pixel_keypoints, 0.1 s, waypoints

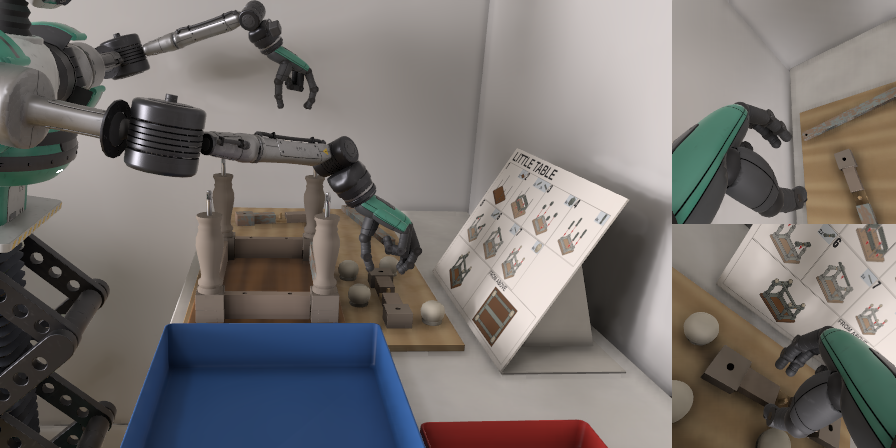R 90 74 1171, -5 96 27, 99 2 11, 41, tips 15 19 124, 24 75 125, 6 75 125, -10 40 66, -21 39 60. L -99 -290 1565, -5 96 27, -90 8 -43, 54, tips 15 -12 124, 23 -81 126, 6 -81 125, -10 -40 66, -22 -39 60. Base. Camera 459, 4 -96 -27

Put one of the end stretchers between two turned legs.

R554463500530559500566560500t500500500i500500500m500500500r500500500l500500499 L460242500i500500500m499500500r500501500l501500500 B500500500
